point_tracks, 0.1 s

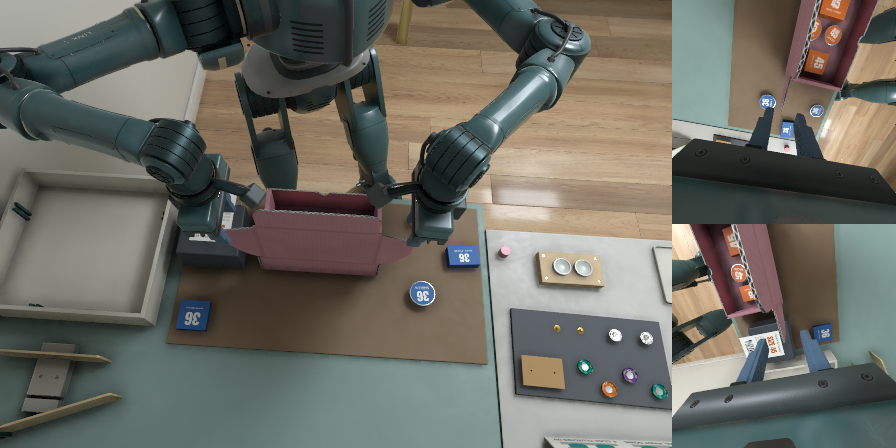R -177 -2 761, 8 40 91, -6 92 -40, 45. L 125 9 759, -10 42 90, 6 -90 42, 29. Base. Camera 926, 2 -43 -90
0: (197.9, 186.0, 0.652)
1: (226.9, 203.3, 0.774)
2: (220.8, 240.7, 0.748)
10: (435.4, 192.6, 0.650)
11: (413.4, 214.5, 0.769)
12: (413.6, 242.7, 0.748)
base: (0.000, 0.000, 0.000)

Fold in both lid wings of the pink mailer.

0: (197.9, 186.2, 0.652)
1: (226.7, 204.2, 0.774)
2: (220.9, 239.9, 0.749)
